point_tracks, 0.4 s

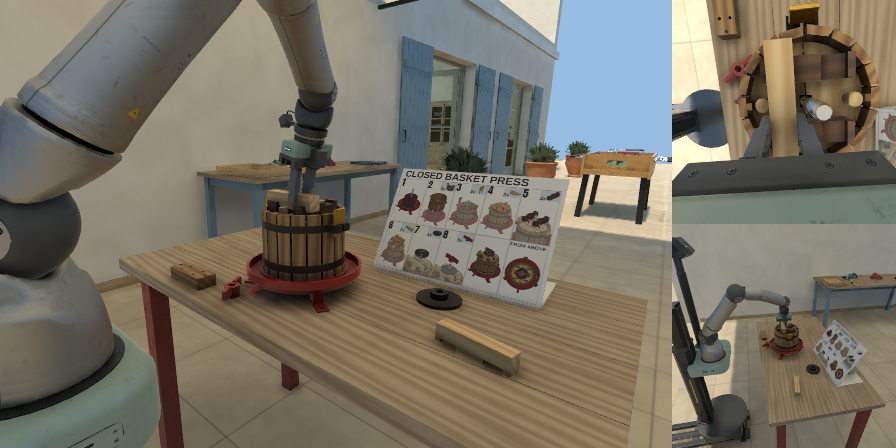R -81 -63 836, -20 90 38, 65 -17 74, 29. Base. Camera 361, 1 -97 -23
0: (307.8, 141.1, 0.791)
1: (290.1, 196.0, 0.818)
2: (306.2, 193.4, 0.855)
base: (0.000, 0.000, 0.000)

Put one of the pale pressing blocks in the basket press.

0: (307.8, 140.9, 0.791)
1: (287.5, 196.2, 0.812)
2: (308.5, 192.8, 0.860)
